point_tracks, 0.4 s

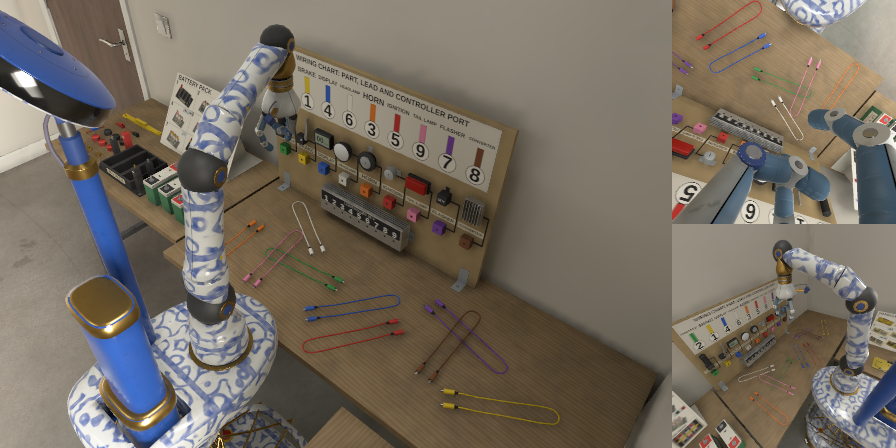R -127 -197 1306, -1 75 66, -74 -45 50, 49, tips 0 29 102, 30 17 147, -30 17 147. Base. Camera 1236, 1 -75 -66
0: (280.1, 97.5, 1.227)
1: (293.0, 147.3, 1.289)
2: (273.4, 136.9, 1.323)
3: (0.000, 0.029, 0.102)
4: (0.030, 0.017, 0.147)
5: (-0.030, 0.017, 0.147)
base: (0.000, 0.000, 0.000)

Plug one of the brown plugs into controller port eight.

0: (280.0, 97.5, 1.226)
1: (292.9, 147.3, 1.289)
2: (273.4, 136.9, 1.323)
3: (0.000, 0.028, 0.102)
4: (0.030, 0.018, 0.147)
5: (-0.030, 0.018, 0.147)
base: (0.049, 0.001, 0.000)
